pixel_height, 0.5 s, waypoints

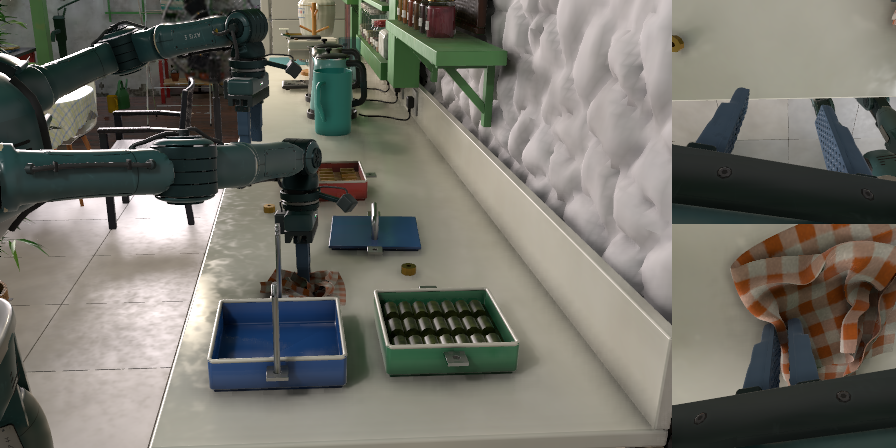R -57 520 1183, 3 100 -8, -6 -8 -99, 9. L -162 322 1370, 0 100 0, -19 0 -98, 60. Base. Camera 534, 0 34 94, 100 0 0

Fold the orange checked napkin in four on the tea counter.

R303261039500501500491 L251138212 B500500500
